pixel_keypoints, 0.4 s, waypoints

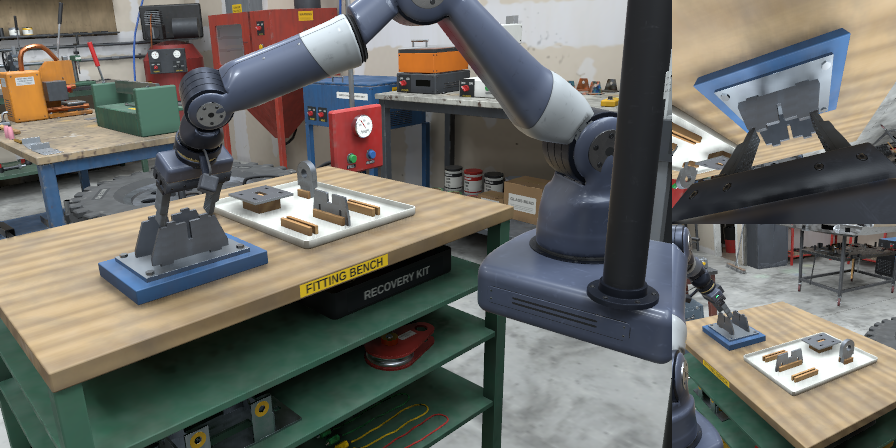R -249 -21 1005, -29 70 65, -77 23 -59, 76. Base. Camera 393, -5 -95 -31

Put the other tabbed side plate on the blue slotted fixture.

R360396502374473498326489504 B500500500
